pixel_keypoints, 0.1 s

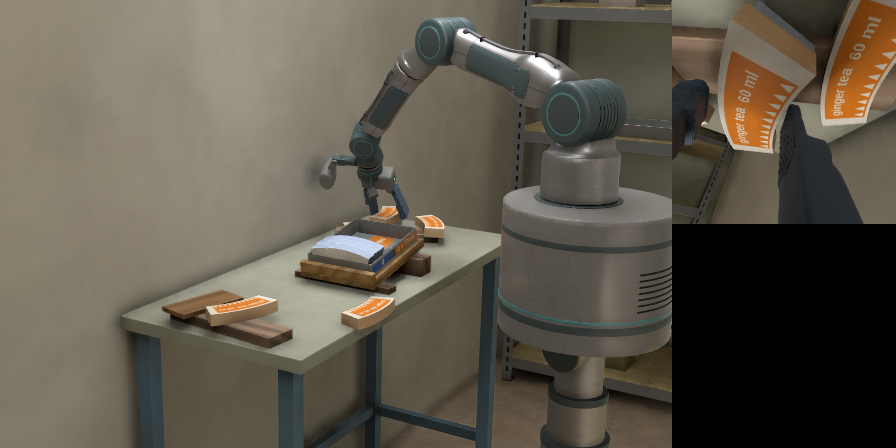R 109 -30 2671, 14 73 67, -95 -9 30, 66. Camera 704, 1 -97 -25

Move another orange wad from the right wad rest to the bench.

R536431500555485500524481500
